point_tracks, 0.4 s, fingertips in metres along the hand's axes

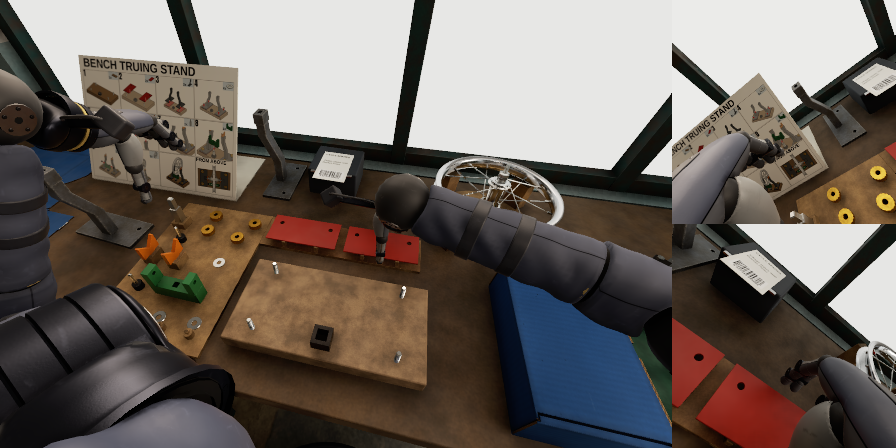R 96 29 606, 0 69 72, 22 -71 67, 85, tips 15 -3 124, 23 97 125, 6 97 125, -10 40 66, -22 39 60. L -292 -93 499, 3 54 84, -15 84 -53, 96, tips 15 12 123, 21 -106 124, 4 -106 125, -13 -107 122, -28 -104 102. Base. Head 34 45. Camera 492, 0 -70 -71
0: (389.8, 192.3, 0.519)
1: (378.8, 257.5, 0.570)
2: (384.6, 219.3, 0.641)
3 thumb: (0.015, -0.003, 0.124)
4 index: (0.023, 0.097, 0.125)
5 middle: (0.006, 0.097, 0.125)
6 ring: (-0.010, 0.040, 0.066)
7 little: (-0.022, 0.039, 0.060)
10: (114.2, 105.6, 0.398)
11: (144.3, 195.0, 0.468)
12: (176.2, 143.9, 0.530)
13 thumb: (0.015, 0.012, 0.123)
14 index: (0.021, -0.106, 0.124)
15 middle: (0.004, -0.106, 0.125)
16 ring: (-0.013, -0.107, 0.122)
17 little: (-0.028, -0.104, 0.102)
base: (0.000, 0.000, 0.000)
head: (0.593, 0.794)

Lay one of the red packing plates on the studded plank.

0: (388.5, 197.2, 0.527)
1: (378.2, 261.2, 0.579)
2: (383.8, 223.0, 0.650)
5 middle: (0.007, 0.097, 0.125)
6 ring: (-0.010, 0.040, 0.065)
7 little: (-0.021, 0.039, 0.060)
10: (114.1, 105.6, 0.398)
11: (144.2, 194.9, 0.468)
12: (176.1, 143.8, 0.530)
